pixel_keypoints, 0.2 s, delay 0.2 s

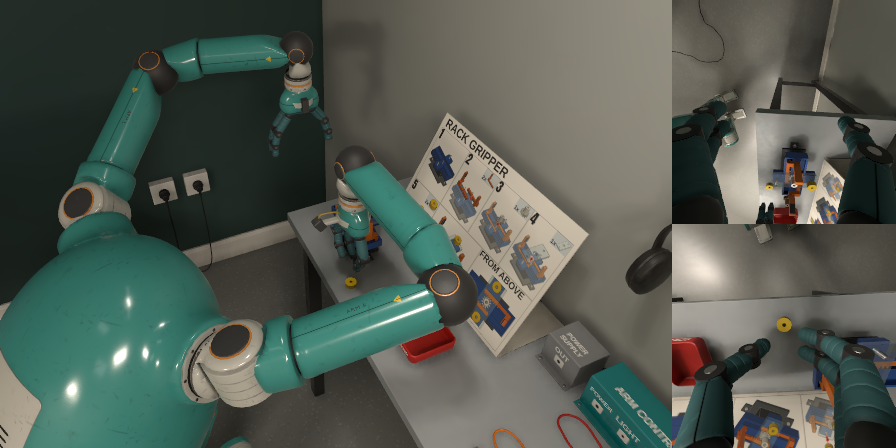R 33 69 1194, -1 74 67, -41 -61 67, 30, tips 0 -24 145, 12 23 146, -12 23 147. L -83 -197 1389, 0 74 67, 91 -29 31, 123, tips 0 71 146, 12 -70 146, -12 -70 146. Base. Camera 946, 0 -74 -68

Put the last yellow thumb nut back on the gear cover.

R516495513520573511509547514t500500500i500500500m500500500 L462309500491365499439386501t500500500i500500500m500500500 B500500500
